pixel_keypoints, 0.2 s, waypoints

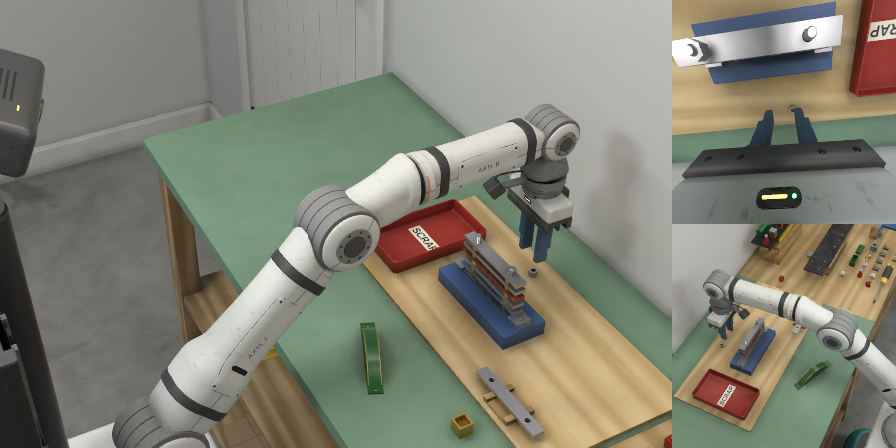R 323 39 1679, 1 79 61, -44 -55 71, 30. Base. Camera 1154, -1 -79 -62

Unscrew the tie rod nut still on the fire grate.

R696433461683538463692511464 B500500500
